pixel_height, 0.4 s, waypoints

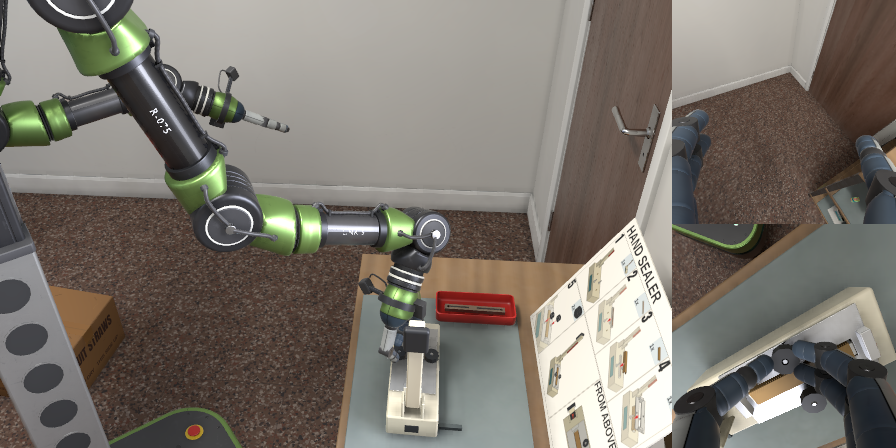R 84 922 852, 0 100 0, 55 0 84, 17, tips 0 -18 144, 12 16 146, -12 16 146. L -197 710 1350, 52 57 63, 77 0 -63, 126, tips 0 75 145, 12 -74 147, -12 -74 147. Base. Camera 1010, -2 60 80, 100 3 0

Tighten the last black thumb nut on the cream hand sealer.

R398348088500445500507t500497500i500503500m500503500 L257117300500500500500i500500500 B500500500
